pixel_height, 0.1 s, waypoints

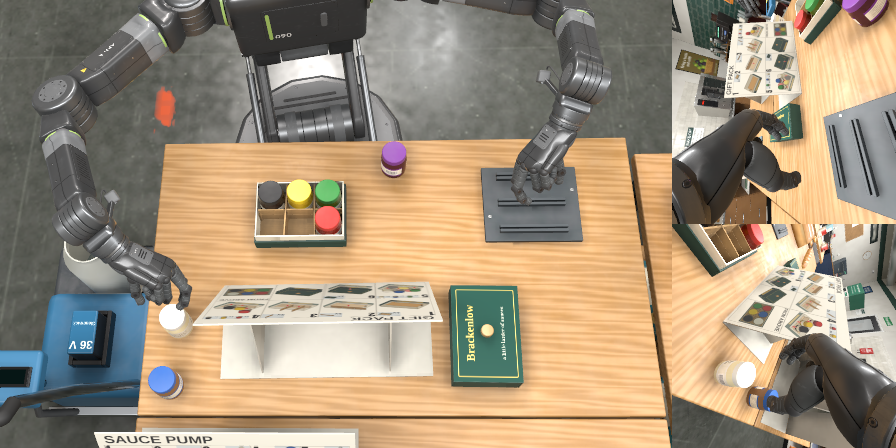R -391 1368 410, -3 86 -50, 100 0 -6, 60, tips 15 9 124, 24 84 126, 6 84 126, -10 40 66, -22 39 59. L 326 1360 619, 23 87 -43, 88 1 48, 60, tips 15 -9 124, 24 -84 126, 6 -84 125, -10 -40 66, -21 -39 59. Base. Camera 1530, -4 93 38, 100 5 0

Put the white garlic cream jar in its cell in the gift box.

R165303132500500500501t500500500i500500500m500501500r500500500l501500499 L541187169500501500499t500500500i500500500m500500500r500500500l499500500 B501500500
